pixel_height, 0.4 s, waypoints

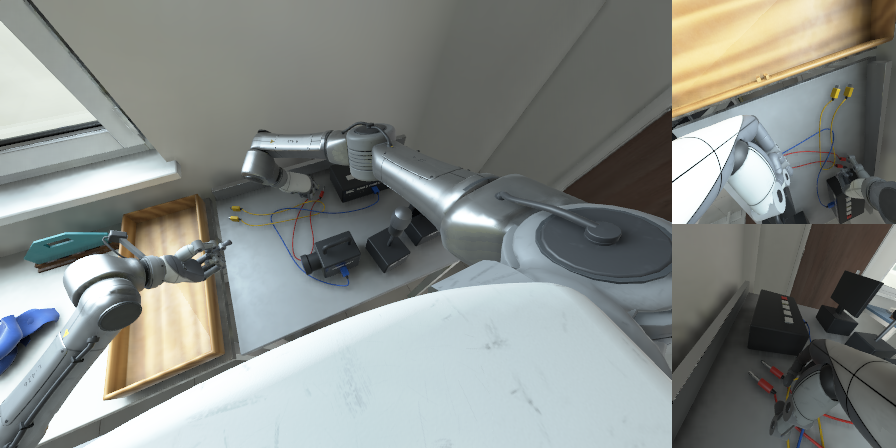R -117 648 545, -2 96 29, 100 3 0, 12, tips 16 31 122, 18 71 124, 7 47 80, -11 44 71. L -281 517 261, 74 14 66, 13 -99 6, 0, tips 23 -48 87, 19 -52 135, 7 -47 80, -11 -43 72. Base. Head -23 58. Camera 696, 0 85 53, 100 0 0

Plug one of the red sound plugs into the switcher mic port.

R316192061520531494499t500500500i501500500m500500500r500500500 L225243179500500500500t500499501i500500500m500500500r500500500 B500500500
